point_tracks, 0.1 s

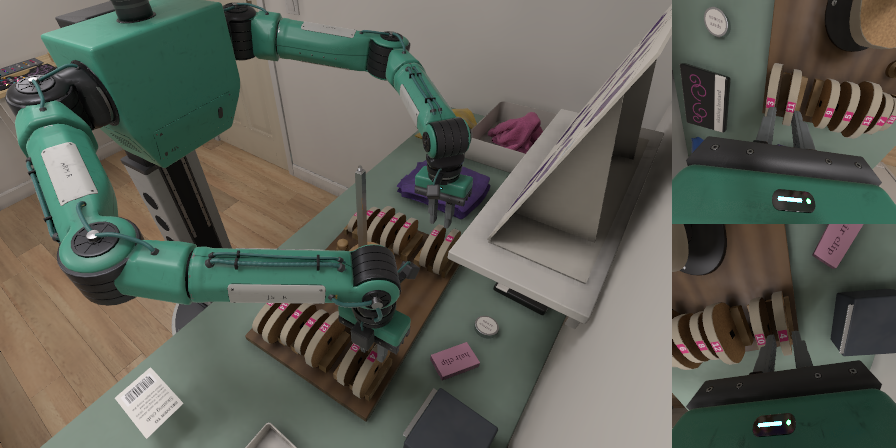R 69 227 693, 7 72 68, 82 35 -46, 24. L 241 -10 882, 12 75 64, -81 -30 50, 24. Base. Camera 776, -7 -72 -69
0: (372.6, 310.6, 0.611)
1: (362.6, 342.3, 0.704)
2: (383.6, 354.5, 0.683)
10: (442.7, 175.1, 0.804)
11: (430.7, 215.9, 0.893)
12: (448.8, 221.5, 0.871)
base: (0.000, 0.000, 0.000)

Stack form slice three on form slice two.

0: (372.5, 310.8, 0.611)
1: (362.5, 342.4, 0.704)
2: (383.5, 354.6, 0.683)
10: (456.2, 186.6, 0.800)
11: (439.8, 224.7, 0.892)
12: (458.0, 231.4, 0.872)
